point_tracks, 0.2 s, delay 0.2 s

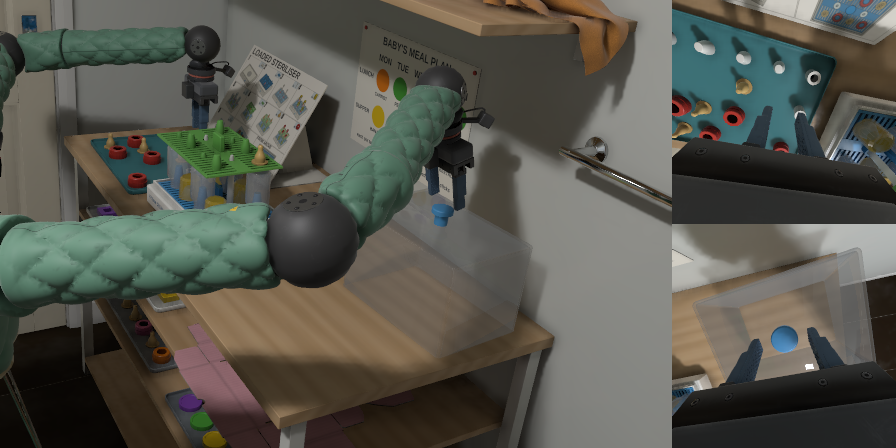R 204 -53 1470, 12 83 54, 53 41 -74, 64. L -346 -250 2018, -10 90 42, 51 41 -75, 33. Camera 798, 10 -90 -42
0: (442.1, 136.5, 1.405)
1: (431.3, 185.9, 1.501)
2: (459.9, 203.0, 1.439)
10: (200.2, 78.4, 1.968)
11: (202.8, 127.9, 1.999)
12: (194.8, 121.3, 2.038)

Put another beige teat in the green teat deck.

0: (442.0, 136.4, 1.405)
1: (431.2, 185.8, 1.501)
2: (459.8, 203.0, 1.439)
10: (185.1, 91.7, 2.043)
11: (187.8, 139.2, 2.075)
12: (180.4, 132.5, 2.114)
